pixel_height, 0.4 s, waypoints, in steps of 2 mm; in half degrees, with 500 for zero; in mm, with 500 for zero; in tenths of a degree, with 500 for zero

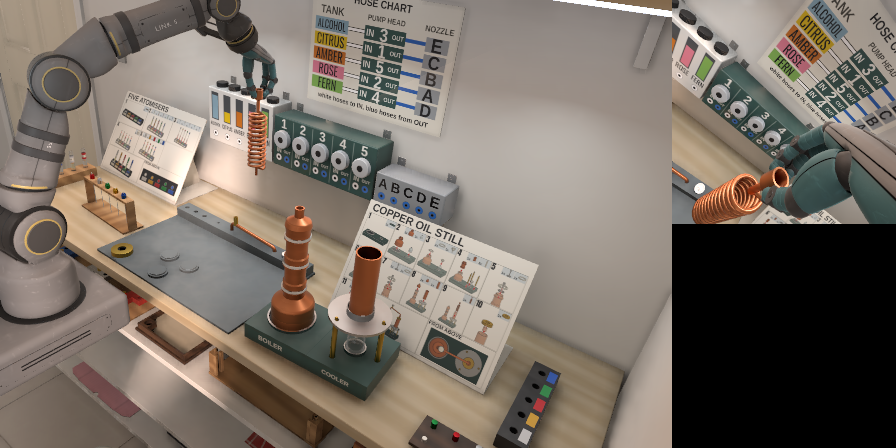R -140 312 1103, 0 100 0, 69 0 72, 12, tips 13 27 105, 20 53 105, 5 51 105. Base. Camera 1590, 4 49 87, 100 -9 0

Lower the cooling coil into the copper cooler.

R257091640500500500488t501513496i499494498m500494497 B506446499
